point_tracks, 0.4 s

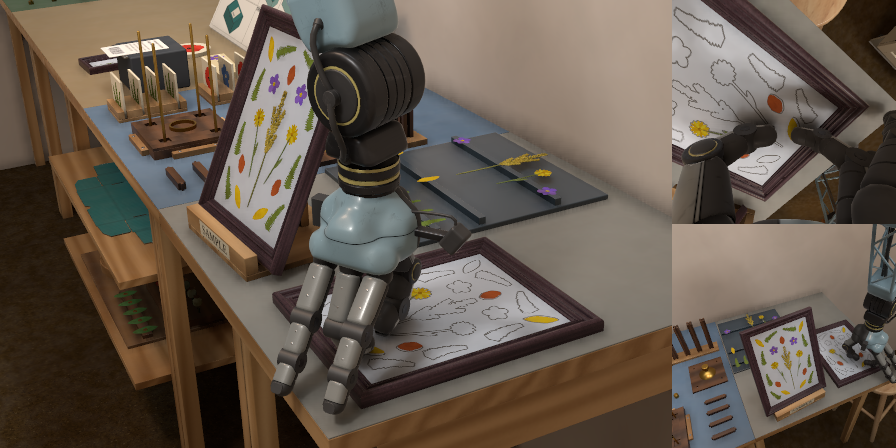R 40 119 1006, 4 89 45, -53 40 -75, 16, tips 0 -21 158, 30 124 157, 0 19 160, -30 122 159. Camera 560, -4 -90 -44
0: (369.9, 235.2, 0.952)
1: (381.5, 328.9, 1.020)
2: (364.2, 345.9, 0.992)
3: (0.000, -0.021, 0.158)
4: (0.030, 0.124, 0.157)
5: (0.000, 0.019, 0.160)
6: (-0.030, 0.122, 0.159)

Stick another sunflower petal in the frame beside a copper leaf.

0: (372.8, 238.1, 0.958)
1: (385.4, 329.2, 1.027)
2: (368.5, 346.8, 1.001)
5: (0.000, 0.018, 0.160)
6: (-0.030, 0.126, 0.156)
